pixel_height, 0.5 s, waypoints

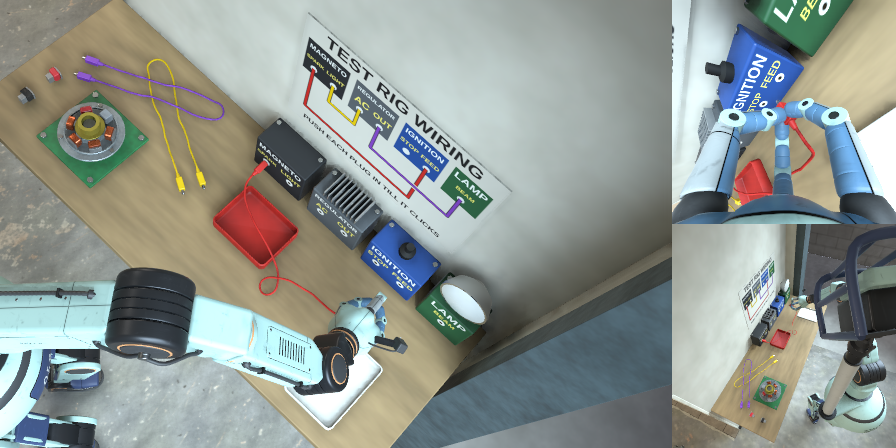R 302 1386 365, 50 62 61, -38 79 -48, 3, tips 0 -5 140, 11 3 143, -11 4 142. Base. Camera 1476, 15 92 35, 99 -16 0

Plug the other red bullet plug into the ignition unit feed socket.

R387299058502506501513t501507496i464490467m531490476 B499500500
